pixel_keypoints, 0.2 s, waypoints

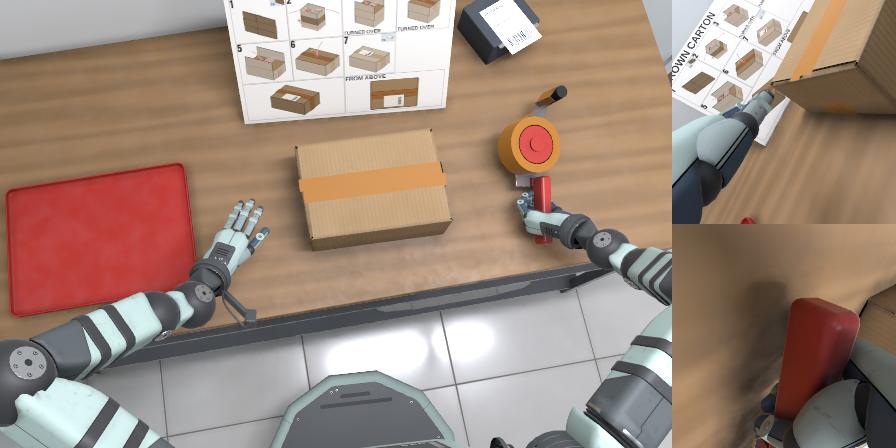R 399 -46 1251, 10 -67 73, -92 21 32, 2, tips 13 28 103, 17 42 104, 2 42 103, -10 48 99. L -167 51 1124, 3 10 99, -31 95 -9, 25, tips 46 -87 63, 22 -120 81, 3 -129 85, -14 -120 84. Base. Camera 1222, 1 -26 -97

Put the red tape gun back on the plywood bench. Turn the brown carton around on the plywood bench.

R707529502703464502695466501t496521491i500494498m503491494r501491495 L392536500402557500409526499t499500500i500500501m500500500r499499497 B500500500
